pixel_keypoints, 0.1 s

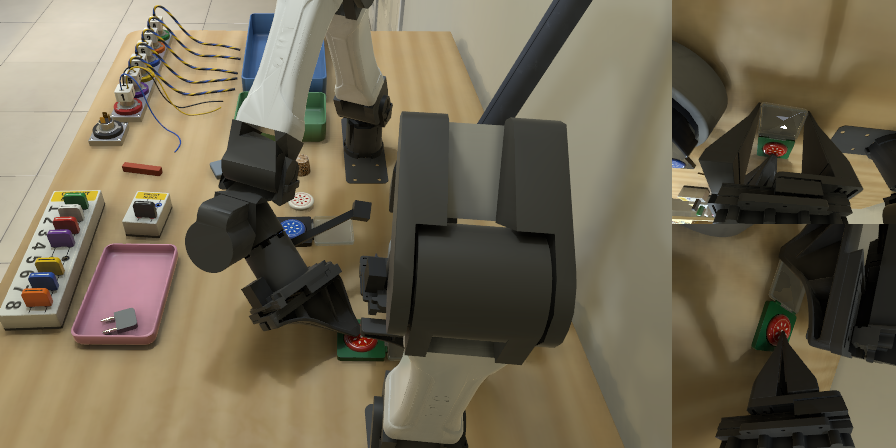R 22 124 723, 52 85 5, 48 -24 -84, 0. L 113 137 728, -13 74 66, -1 67 -74, 58. Camera 600, 2 -74 -67

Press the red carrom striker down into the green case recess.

R466528502513655502521653502 L616565500594704502587631498
